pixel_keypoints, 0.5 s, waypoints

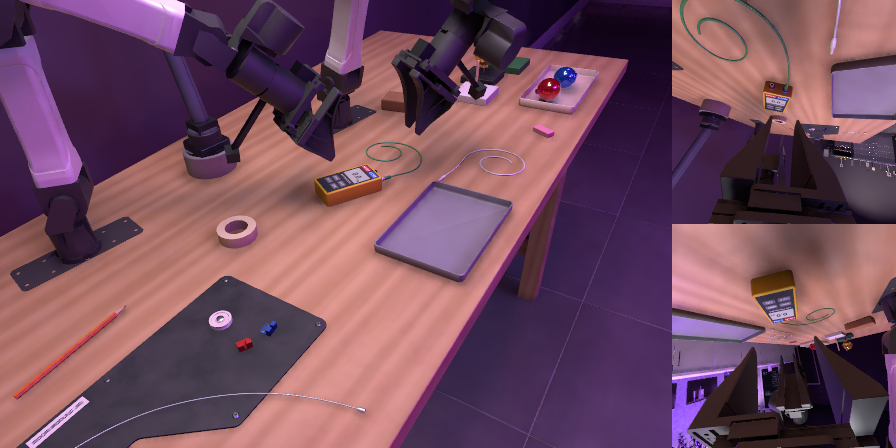R -28 -130 848, 71 34 62, -40 -52 75, 75. L 140 -173 889, -58 78 24, 42 53 -74, 30. Camera 499, -7 -80 -59

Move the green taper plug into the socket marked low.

done
